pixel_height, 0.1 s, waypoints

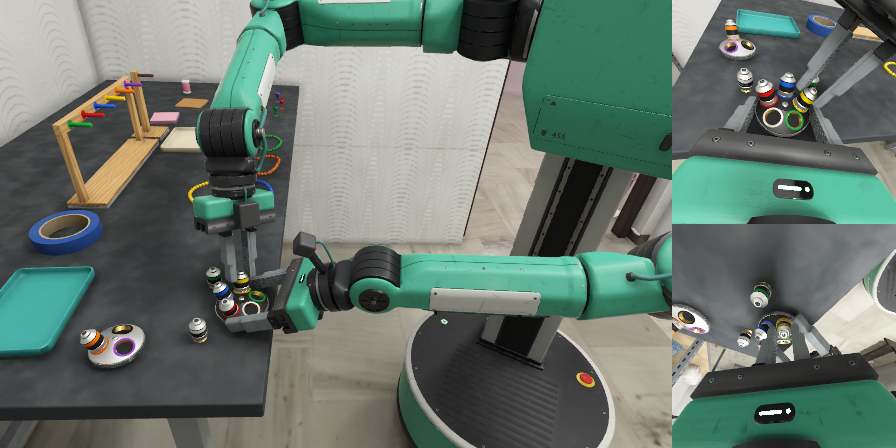R -131 423 489, 6 94 -34, 76 18 62, 21. L -118 454 453, -90 40 15, 17 -1 99, 79. Camera 471, 2 56 83, 100 -4 0

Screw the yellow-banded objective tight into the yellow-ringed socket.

R239270048501517494496 L245301016500500500491
